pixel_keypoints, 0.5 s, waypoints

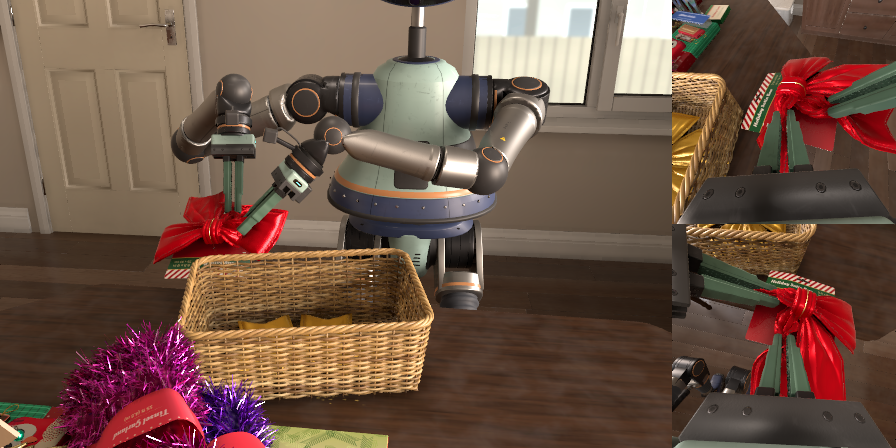R -195 -32 1294, 1 99 -14, -100 1 -1, 6. L -166 3 1232, -70 70 10, -25 -38 89, 7. Camera 618, -1 -92 -39

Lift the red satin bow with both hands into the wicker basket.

R398325469406420470389420470 L460363472413437467416444471
